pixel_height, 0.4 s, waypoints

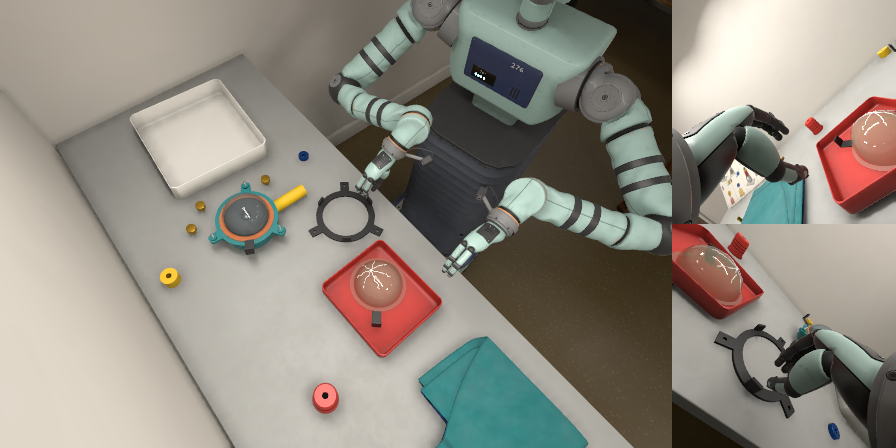R 96 913 601, -16 98 -11, -79 -20 -58, 17, tips 13 25 105, 18 54 105, 3 54 105. L 256 811 348, -40 83 -37, 61 55 57, 50, tips 13 -8 104, 18 -70 106, 3 -71 105. Base. Camera 979, 1 88 48, 100 -1 0

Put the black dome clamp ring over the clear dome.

R371191057499510500499t500500500i500501500m500499500 L453264168500501499501t500501501i500500500m500500500 B500500500
